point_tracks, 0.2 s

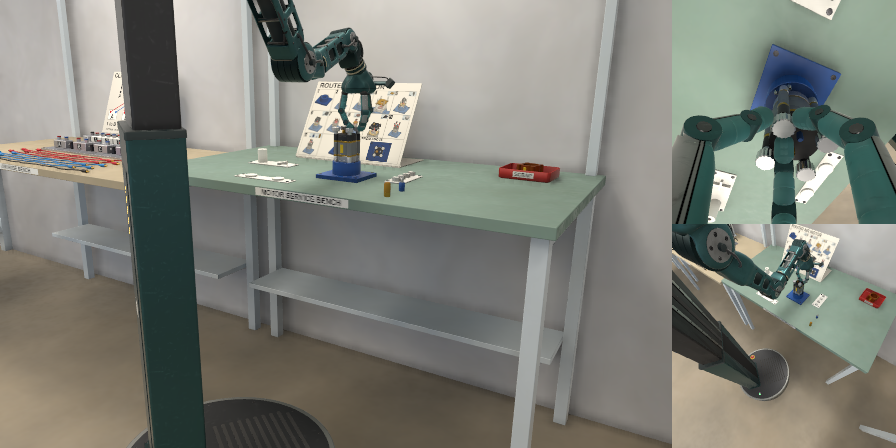R 65 -288 1667, 0 96 26, -65 20 -74, 20, tips 0 -20 152, 15 9 153, -16 9 153. Base. Camera 1166, 0 -96 -26
0: (357.5, 82.1, 1.636)
1: (361.4, 123.9, 1.682)
2: (352.9, 125.0, 1.652)
3: (0.000, -0.020, 0.152)
4: (0.015, 0.009, 0.153)
5: (-0.016, 0.009, 0.153)
base: (0.000, 0.000, 0.000)

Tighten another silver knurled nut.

0: (357.8, 82.5, 1.636)
1: (360.1, 124.5, 1.678)
2: (354.1, 125.2, 1.658)
3: (0.000, -0.013, 0.149)
4: (0.007, 0.004, 0.148)
5: (-0.007, 0.004, 0.148)
